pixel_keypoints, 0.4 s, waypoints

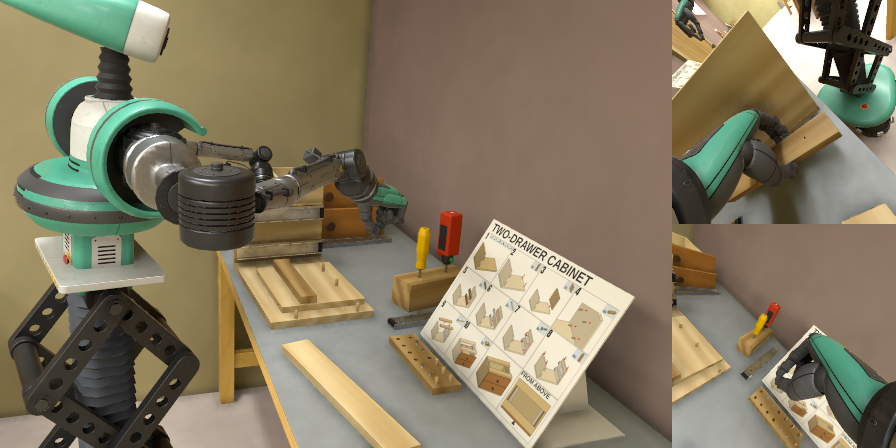R 82 14 1246, 3 82 57, 72 -41 56, 0, tips 14 40 124, 17 51 125, 6 44 68, -10 41 61, -21 41 55. L -219 20 1822, -3 97 25, -25 -26 93, 34, tips 15 -22 124, 24 -71 125, 6 -71 125, -10 -42 56, -22 -41 51. Base. Camera 646, 5 -95 -30

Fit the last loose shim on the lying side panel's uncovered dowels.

R541431500537512500544506500t501503499i500497499m500500500r500500500l500500500 L424370480421431476426435485t502471491i498515496m499515495r500500500l500500500
